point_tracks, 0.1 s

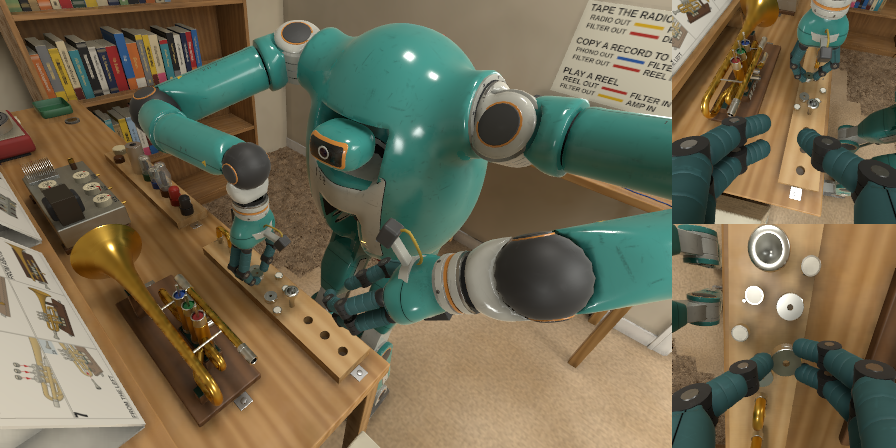R -153 91 703, -7 77 63, -56 49 -66, 16, tips 0 -17 145, 12 15 146, -12 16 147. L 14 89 466, -67 20 72, 55 -51 66, 21, tips 0 19 146, 12 -19 147, -12 -18 146. Base. Camera 1397, 6 -77 -63
0: (251.8, 222.3, 0.628)
1: (263.0, 264.6, 0.715)
2: (250.1, 275.2, 0.692)
3: (0.000, -0.017, 0.145)
4: (0.012, 0.015, 0.146)
5: (-0.012, 0.016, 0.147)
10: (424.1, 285.0, 0.380)
11: (353.7, 281.9, 0.480)
12: (336.9, 302.0, 0.453)
13: (0.000, 0.019, 0.146)
14: (0.012, -0.019, 0.147)
15: (-0.012, -0.018, 0.146)
base: (0.000, 0.000, 0.000)

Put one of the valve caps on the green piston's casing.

0: (244.4, 204.9, 0.592)
1: (254.9, 254.0, 0.674)
2: (246.6, 260.1, 0.661)
3: (0.000, -0.009, 0.142)
4: (0.012, 0.010, 0.144)
5: (-0.012, 0.009, 0.144)
10: (423.9, 285.4, 0.380)
11: (353.7, 282.2, 0.480)
12: (336.7, 302.5, 0.453)
13: (0.000, 0.020, 0.146)
15: (-0.012, -0.019, 0.146)
